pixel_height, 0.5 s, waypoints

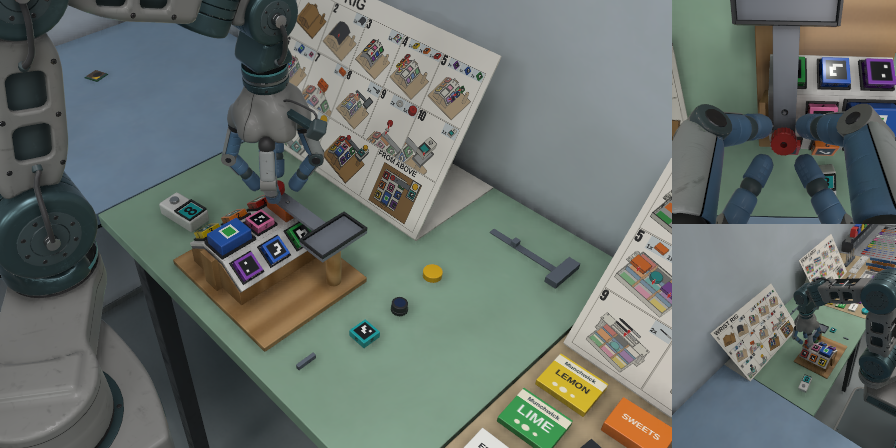R -94 623 778, 0 100 0, -100 0 2, 37, tips 0 -28 158, 28 0 157, 0 28 157, -28 0 158. Base. Camera 747, -1 67 74, 100 1 0

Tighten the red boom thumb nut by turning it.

R274181121500467500501t500500499i500500499m500500500r500500500 B500500500
